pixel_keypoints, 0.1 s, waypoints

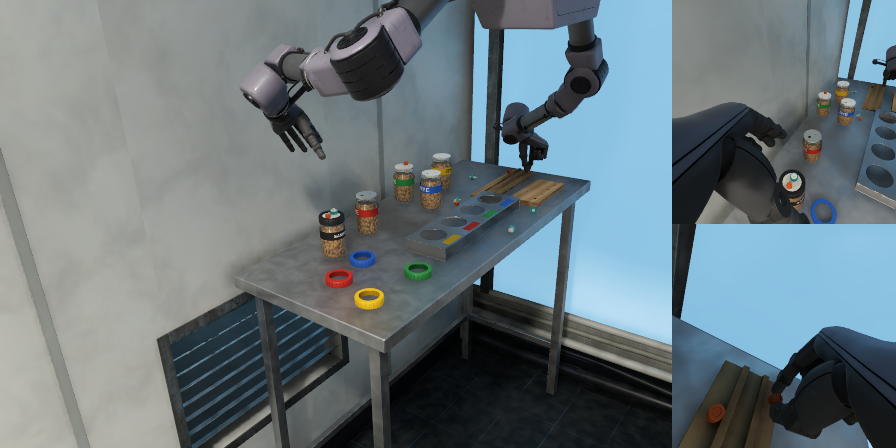R 655 -193 2003, 7 92 39, 79 -29 54, 0, tips 14 35 124, 21 57 125, 5 44 68, -11 40 60, -27 38 55. L -41 -173 1340, 55 74 39, 15 38 -91, 96, tips 15 12 123, 26 -105 124, 5 -106 125, -16 -106 122, -40 -102 103. Base. Camera 687, -7 -92 -39

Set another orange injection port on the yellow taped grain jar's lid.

R678352488675405489677404487t502510497i499489496m500500497r500501497l500501498 L450321500t500500500 B500500500
